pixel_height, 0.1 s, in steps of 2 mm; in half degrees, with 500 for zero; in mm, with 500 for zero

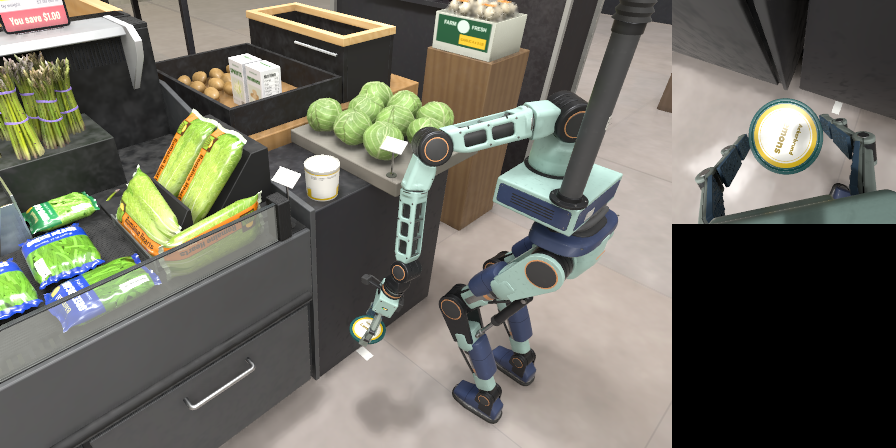R 103 1137 1017, -35 93 7, 23 1 97, 115. Camera 1584, 0 58 81, 100 0 0

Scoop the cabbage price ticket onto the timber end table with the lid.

R366331213500500500490
